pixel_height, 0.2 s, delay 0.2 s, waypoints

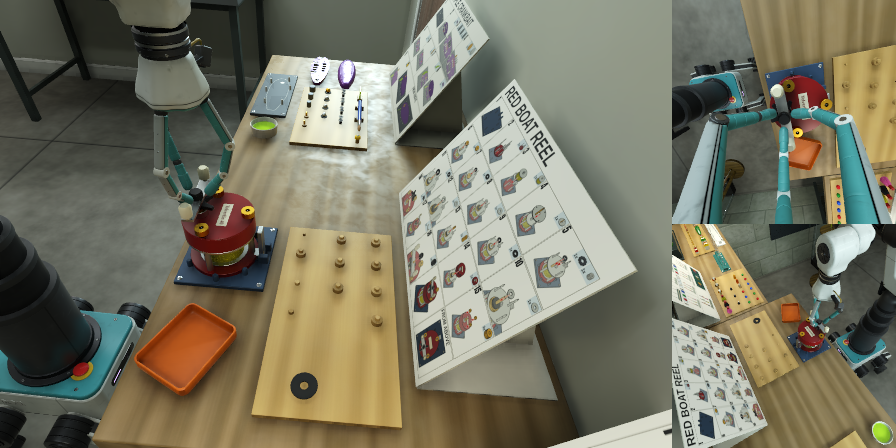R -188 388 480, -1 100 0, 72 0 -70, 26, tips 0 -20 200, 17 10 200, -17 9 199. Base. Camera 530, 4 68 73, 100 -6 0

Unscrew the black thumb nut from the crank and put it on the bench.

R194190140500540499501t500500500i500500500m500500500 B500500500
